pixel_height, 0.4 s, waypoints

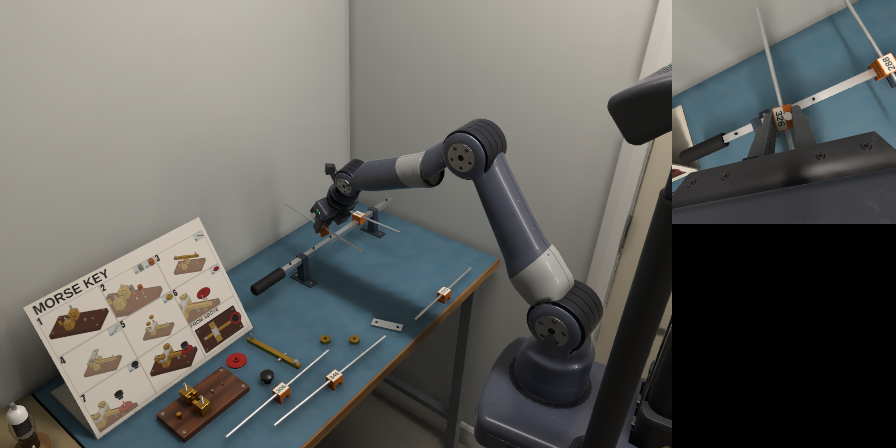R -53 834 1316, -36 83 43, 76 0 65, 23. Base. Camera 994, -1 54 84, 100 2 0

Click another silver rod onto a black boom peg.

R311228141500483500478 B500500500
